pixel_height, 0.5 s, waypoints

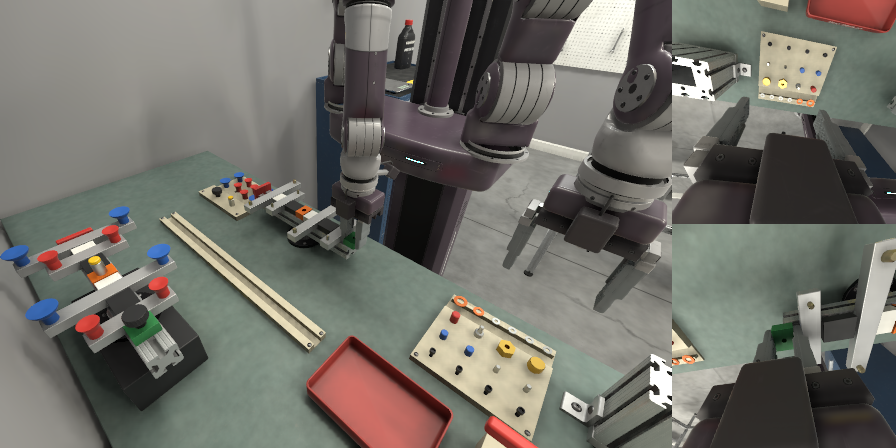R 49 418 496, 0 100 0, -75 0 66, 27. L 287 283 267, 0 100 -1, -75 1 66, 94. Base. Camera 501, 2 61 79, 100 -3 0

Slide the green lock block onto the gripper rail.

R348234082500500500473
